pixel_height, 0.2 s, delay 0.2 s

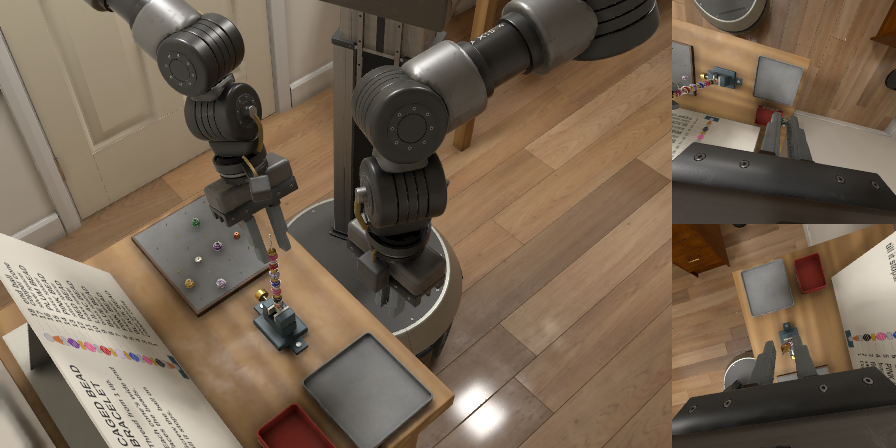R -91 830 628, 25 91 -32, -79 0 -61, 25. L 63 768 499, -1 100 0, 67 1 -74, 11. Base. Camera 1045, 0 78 63, 100 0 0

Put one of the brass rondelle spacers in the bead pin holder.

R271246215500500500483 L389300278500500500490 B500500500
